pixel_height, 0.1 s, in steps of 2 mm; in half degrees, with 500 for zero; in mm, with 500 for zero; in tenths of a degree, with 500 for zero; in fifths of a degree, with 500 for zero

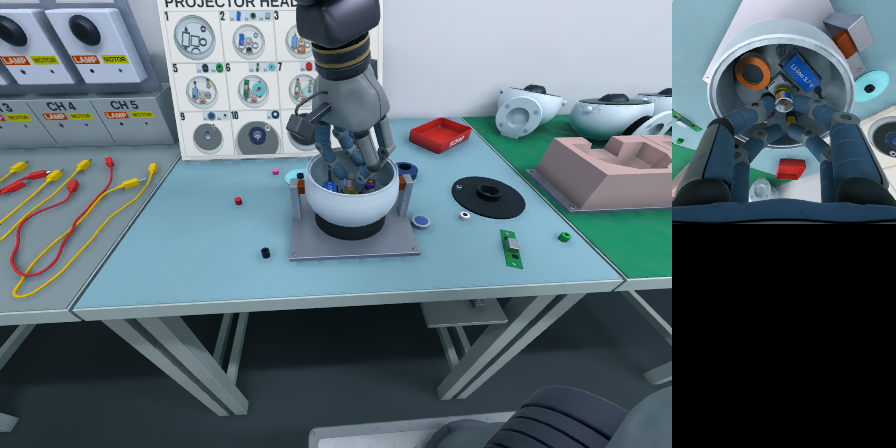R 33 218 359, 17 97 20, -76 0 65, 17, tips 19 -16 147, 18 17 147, -18 11 146, -18 -10 145. Base. Head -4 43. Camera 1071, 0 68 73, 100 0 0

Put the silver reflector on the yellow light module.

R356170424500500500485t500504498i500494498m500500500r500500500 B500500500 E499500
